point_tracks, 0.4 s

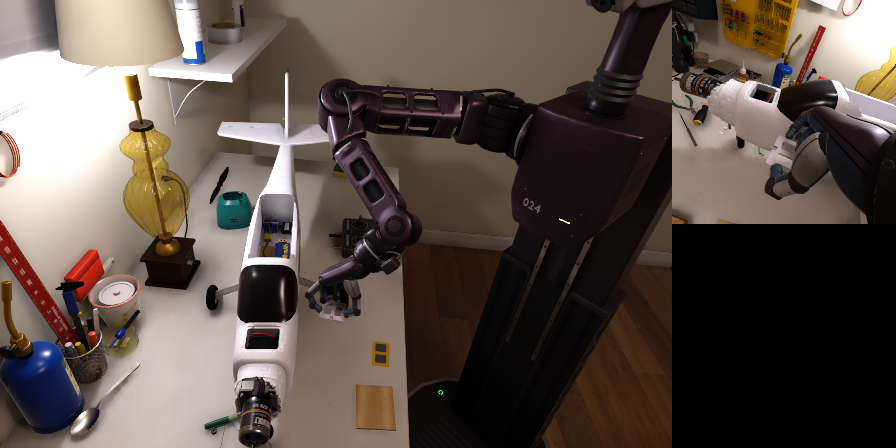R -6 165 793, -12 97 22, -98 -15 12, 25, tips 14 14 91, 14 65 92, 6 38 53, -8 36 47, -18 35 43. Camera 842, 5 -82 -58
0: (339.3, 250.9, 0.766)
1: (343.7, 316.2, 0.790)
2: (319.5, 312.0, 0.796)
3: (0.014, 0.014, 0.091)
4: (0.014, 0.065, 0.092)
5: (0.006, 0.038, 0.053)
6: (-0.008, 0.036, 0.047)
7: (-0.018, 0.035, 0.043)

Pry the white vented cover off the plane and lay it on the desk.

0: (344.9, 272.5, 0.853)
1: (341.3, 330.1, 0.878)
2: (327.3, 325.7, 0.885)
3: (0.014, 0.026, 0.088)
4: (0.015, 0.053, 0.088)
6: (-0.008, 0.036, 0.048)
